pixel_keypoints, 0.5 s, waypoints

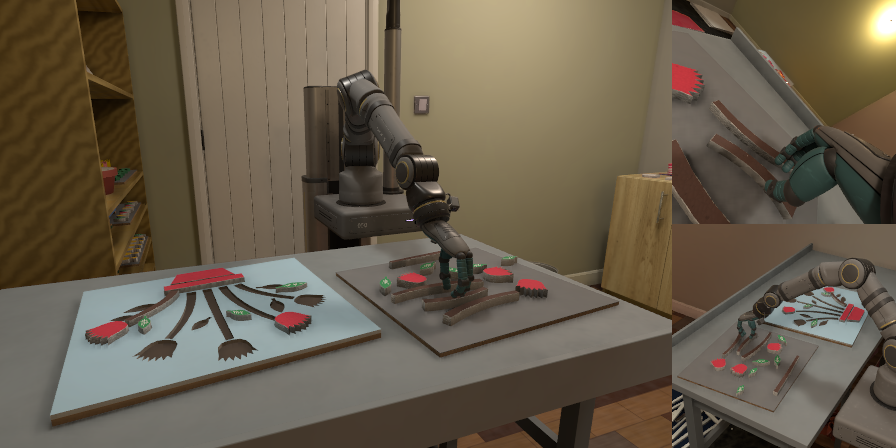R 202 109 725, 2 97 24, 36 22 -91, 21, tips 13 23 104, 18 56 105, 3 56 105. Base. Camera 329, -2 -97 -24

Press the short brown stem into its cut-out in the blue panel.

R618503507606595510623610504t500500500i500500500m500500500
